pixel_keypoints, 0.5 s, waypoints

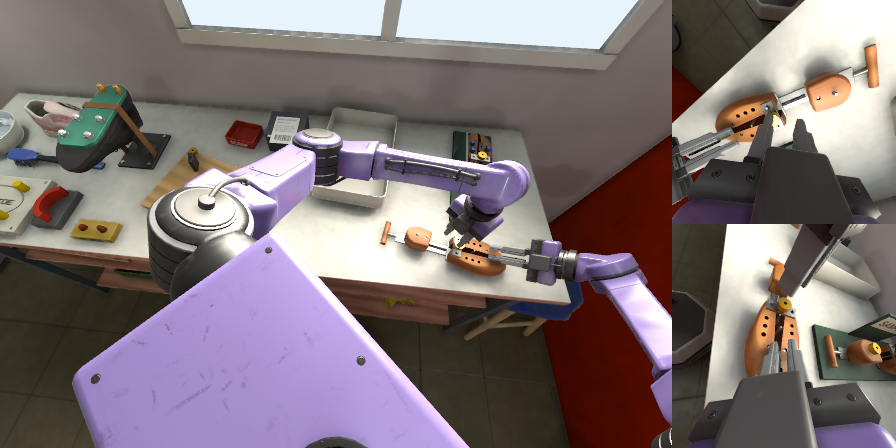R 396 72 695, -71 -12 69, 10 -99 -7, 13. L 293 28 682, 0 48 88, -60 -70 38, 30. Base. Head 48 61. Camera 701, 0 -48 -88

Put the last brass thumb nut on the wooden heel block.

R714559512653556512656532512 L581433511559470506577487512 B500500500 E500500
